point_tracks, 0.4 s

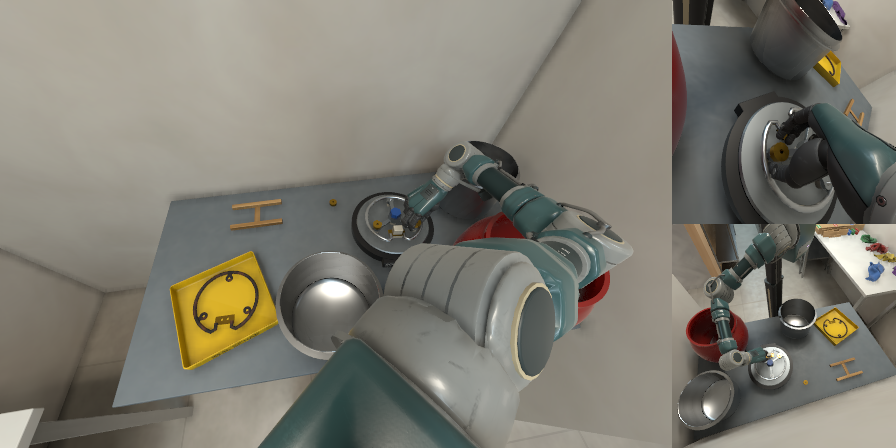R 248 -5 764, 0 55 84, -86 43 -28, 33, tips 15 23 125, 24 71 126, 6 71 125, -10 41 65, -21 39 59. Base. Head -48 56. Camera 733, 0 -56 -83
0: (428.0, 196.4, 0.664)
1: (422.2, 217.6, 0.772)
2: (408.9, 225.0, 0.757)
3: (0.015, 0.023, 0.125)
4: (0.024, 0.071, 0.126)
5: (0.006, 0.071, 0.125)
6: (-0.010, 0.041, 0.065)
7: (-0.021, 0.039, 0.059)
base: (0.000, 0.000, 0.000)
head: (-0.838, 0.976)

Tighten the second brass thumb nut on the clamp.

0: (426.9, 195.4, 0.665)
1: (414.7, 215.0, 0.777)
2: (415.4, 226.2, 0.754)
3: (0.015, 0.029, 0.125)
4: (0.024, 0.065, 0.126)
5: (0.006, 0.066, 0.125)
6: (-0.010, 0.041, 0.066)
head: (-0.837, 0.976)
